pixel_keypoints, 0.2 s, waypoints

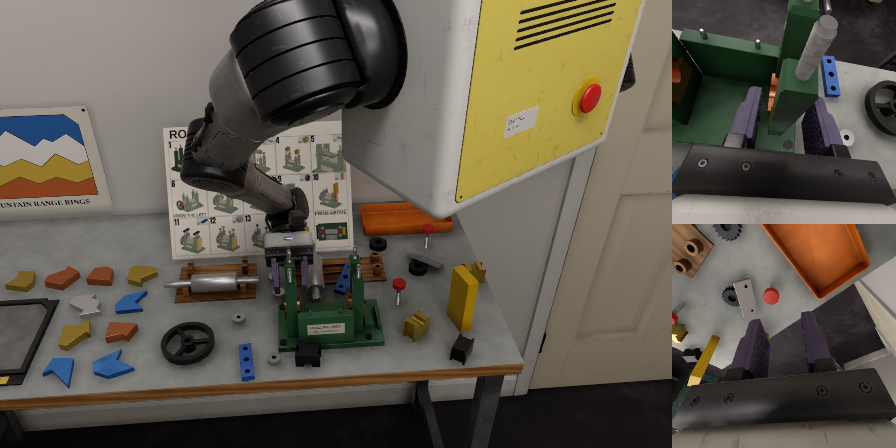R 202 -118 1287, 1 82 57, 43 -52 74, 35. L -88 118 1124, 8 88 -46, -100 6 -6, 43. Base. Camera 830, -1 -82 -57

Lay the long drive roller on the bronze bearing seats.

R593346500 L451479506435561507470558507 B500500500
